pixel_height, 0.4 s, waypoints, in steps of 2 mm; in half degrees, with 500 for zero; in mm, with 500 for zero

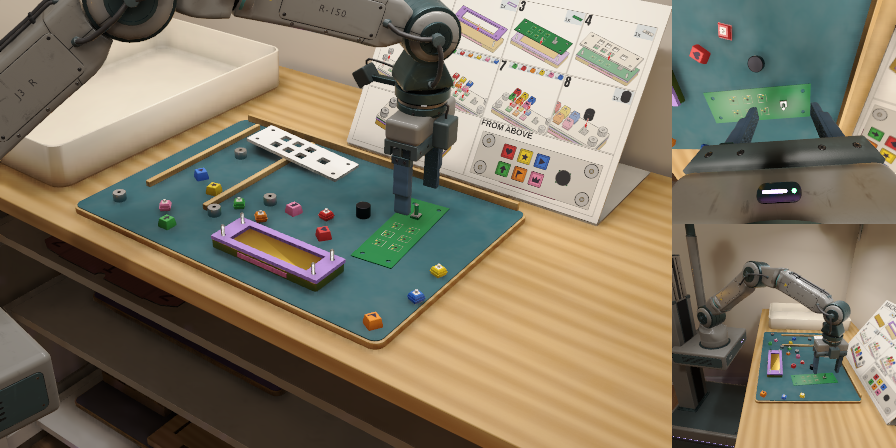R 105 596 1074, -1 100 0, 51 0 86, 74. Camera 1428, 0 52 86, 100 0 0

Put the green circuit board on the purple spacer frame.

R418191415500500500500
